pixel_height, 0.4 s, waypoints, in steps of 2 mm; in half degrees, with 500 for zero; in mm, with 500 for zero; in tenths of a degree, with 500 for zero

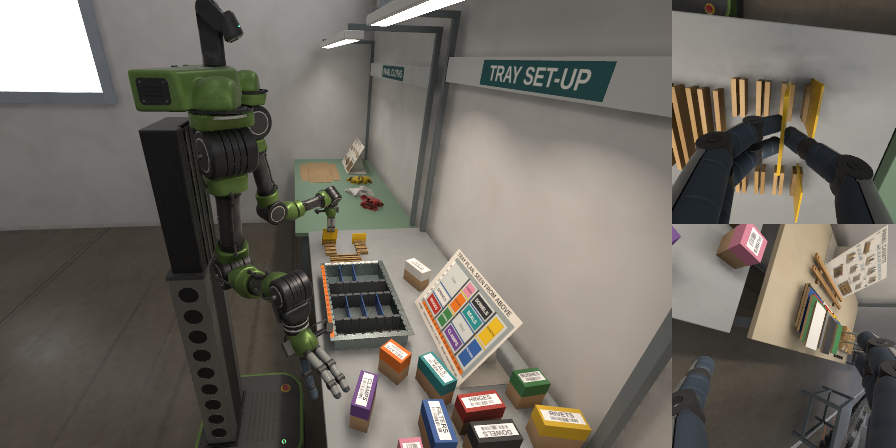R -9 656 486, 49 63 -60, 40 -77 -49, 126, tips 0 -75 146, 12 74 147, -12 74 147. L -12 823 1572, 1 100 0, -12 0 99, 0, tips 0 6 144, 12 -8 145, -12 -8 146. Base. Camera 1791, 1 45 89, 100 -2 0

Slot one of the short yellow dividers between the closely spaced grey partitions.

R325389568500500500500t500500500i500500500m500500500 L335227503500525504500t500477485i500518490m500519490 B500500500
